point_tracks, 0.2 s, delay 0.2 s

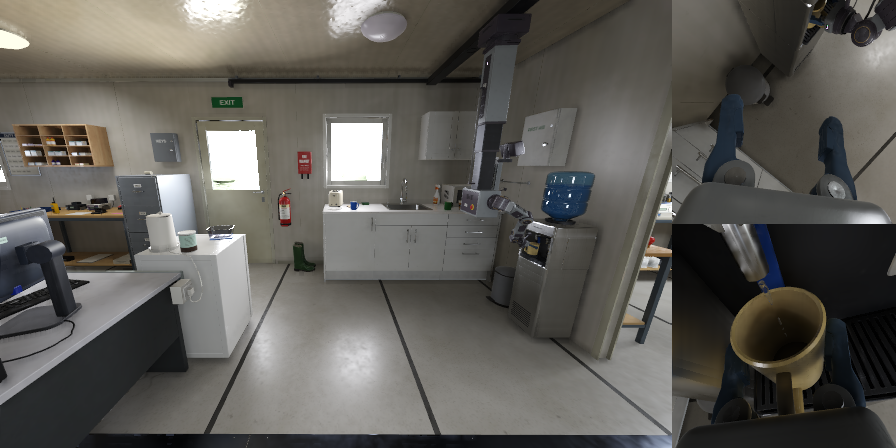R 1672 188 2040, 93 36 8, 0 24 -97, 71. L 1548 -203 2259, 32 93 -18, -88 23 -41, 72. Base. Camera 1425, 0 -97 -24
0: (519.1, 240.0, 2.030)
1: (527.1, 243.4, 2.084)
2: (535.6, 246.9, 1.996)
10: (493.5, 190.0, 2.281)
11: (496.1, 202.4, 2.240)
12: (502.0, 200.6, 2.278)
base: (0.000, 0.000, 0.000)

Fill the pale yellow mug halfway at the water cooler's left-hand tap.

0: (520.7, 239.8, 2.030)
1: (529.1, 243.3, 2.079)
2: (536.8, 246.4, 2.000)
10: (493.5, 190.0, 2.281)
11: (496.2, 202.4, 2.240)
12: (502.1, 200.5, 2.278)
